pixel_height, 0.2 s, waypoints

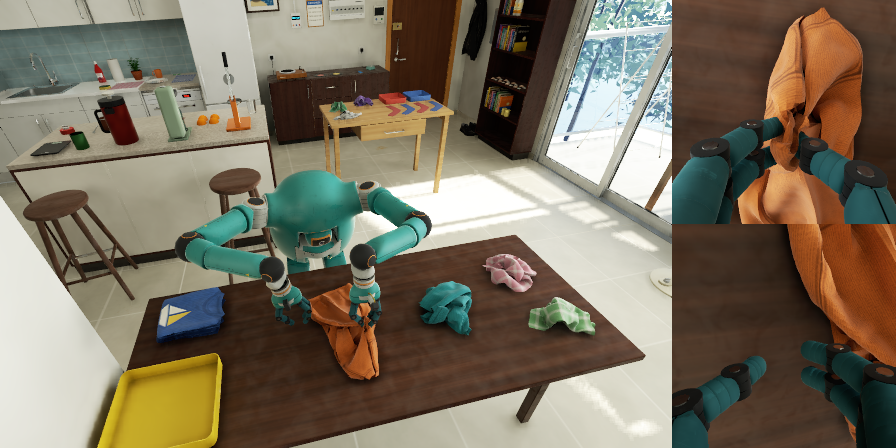R -163 882 726, 20 98 4, 96 -21 19, 27, tips 0 -23 145, 12 21 147, -12 21 146. L 53 844 679, 3 99 -13, -96 0 -28, 0, tips 0 10 146, 12 -7 148, -12 -5 147. Base. Camera 959, -3 58 82, 100 5 0

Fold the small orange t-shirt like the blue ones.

R302321075507509489501t500500500i500501500m500500500 L365320116t500487494i500512495m500509496 B500500500
